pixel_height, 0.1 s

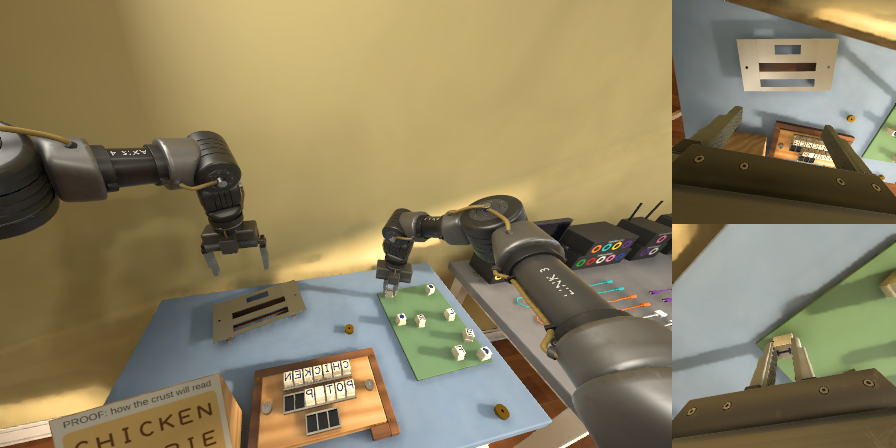R 190 625 541, 0 100 0, 98 0 -20, 21. L -240 397 421, 0 100 0, 98 0 19, 110. Base. Camera 660, 0 54 84, 100 0 0

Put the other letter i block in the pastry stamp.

R389288043500500500479 L240266263 B500500500
